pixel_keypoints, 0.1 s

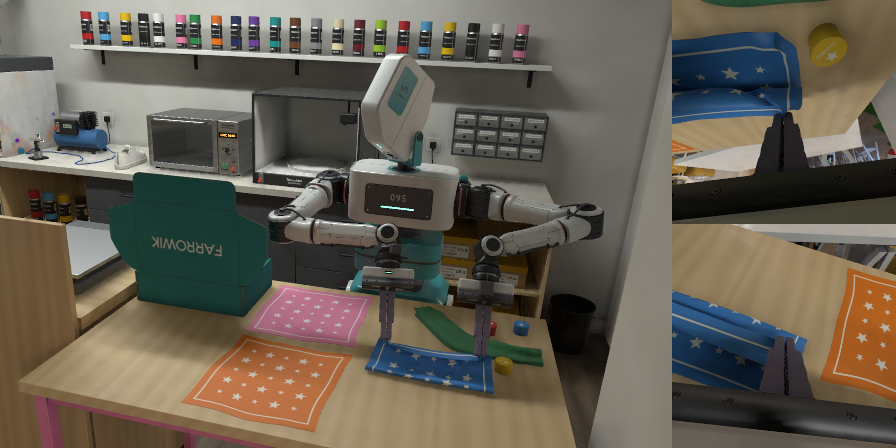R 122 270 1321, -7 91 -40, -100 -6 4, 2. L 337 296 1263, -18 90 -39, 97 11 -20, 2. Base. Camera 747, 4 -95 -32

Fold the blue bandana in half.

R550596511552667511546666511 L645617512645691513639690512
